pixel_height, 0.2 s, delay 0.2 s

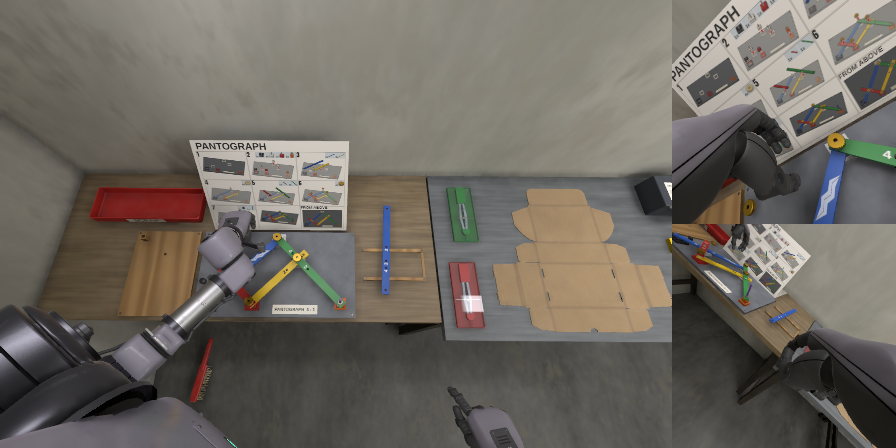R 273 773 -137, 0 100 0, -18 0 98, 0, tips 33 78 95, 26 110 121, 5 40 64, -11 37 59, -27 36 54. L -249 857 316, -1 100 -1, 7 -1 -100, 38, tips 15 -20 124, 23 -73 126, 5 -73 125, -11 -40 66, -27 -38 59. Base. Head 35 68. Camera 939, 0 93 38, 100 0 0

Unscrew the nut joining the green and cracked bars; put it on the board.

R465421166t500500499i500500500m500500501r500500500l500500500 L269232080500584498500t500501500i500500500m500500500r500500500l500500500 B500500500
